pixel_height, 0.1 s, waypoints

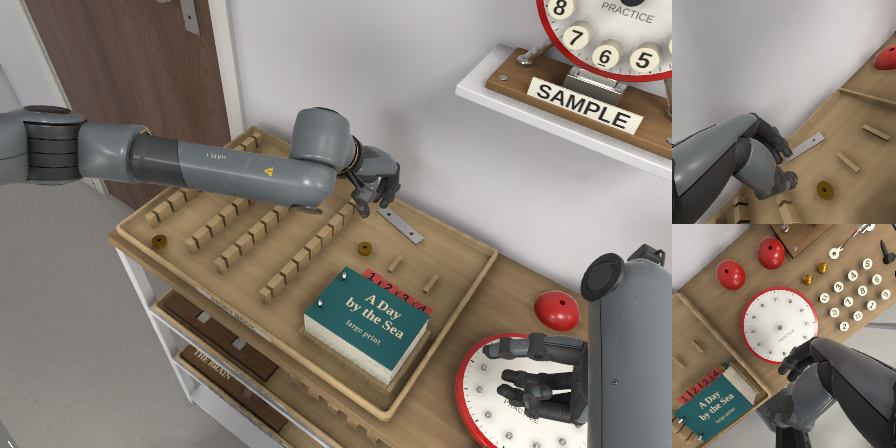R 209 560 270, -78 52 34, 48 85 -22, 45, tips 17 16 123, 26 78 125, 6 78 124, -13 40 66. L 76 632 597, 0 100 2, -73 2 -69, 21, tips 17 -28 124, 25 -66 125, 6 -66 125, -13 -40 66. Base. Camera 727, 2 75 66, 100 -2 0

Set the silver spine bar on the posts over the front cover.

R504368168500500500501t500500500i500500500m500500500r500500500 L401210067498507501499t500500500i500500500m500500499r500500500 B500500500
